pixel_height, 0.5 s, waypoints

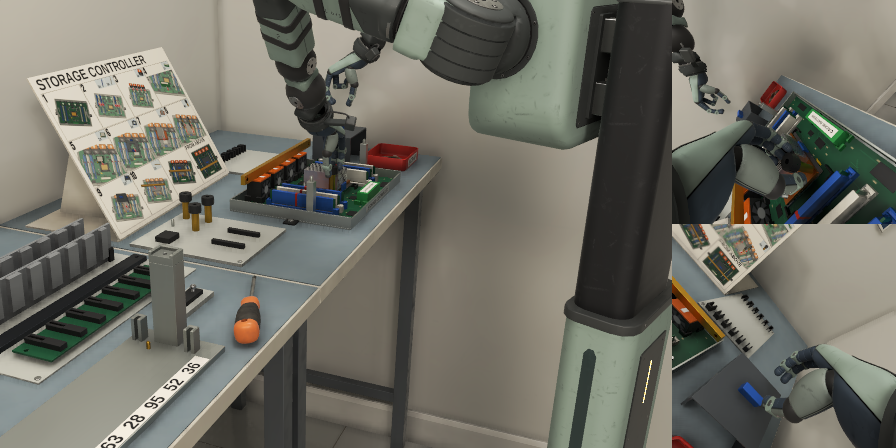R 19 347 1709, -1 100 1, -94 -1 35, 28, tips 12 19 104, 20 60 105, 5 59 105, -8 34 56. L 4 414 1389, 2 100 5, -36 5 -93, 30, tips 13 -18 104, 18 -61 105, 3 -60 105, -11 -61 102. Base. Camera 481, 1 36 93, 100 -2 0

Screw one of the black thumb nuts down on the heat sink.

R339100133500500500501t500500500i500501500m500500500r500500500 L336169070491501494499t500500500i500500500m500500500r500500500 B500500500
